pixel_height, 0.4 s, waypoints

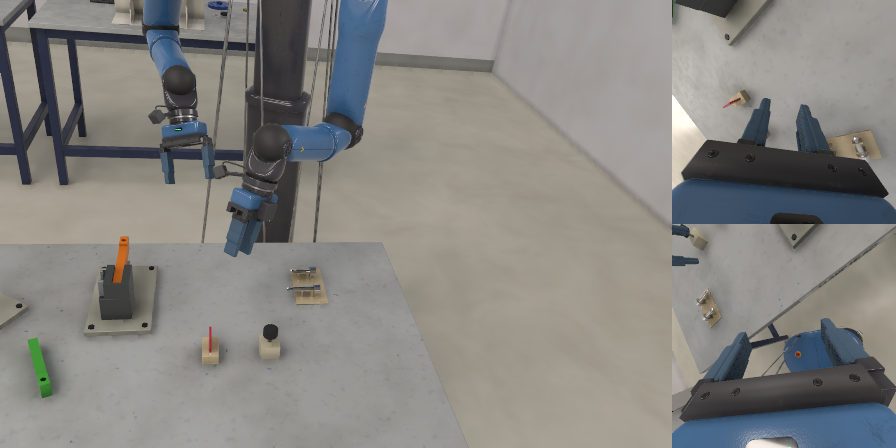R -258 691 1198, 21 82 -53, -92 35 18, 94. L -109 704 954, -21 92 -33, 49 39 78, 37. Base. Camera 827, 7 54 84, 99 -13 0

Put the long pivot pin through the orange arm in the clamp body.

R188175136 L292255106527462529500 B500500500
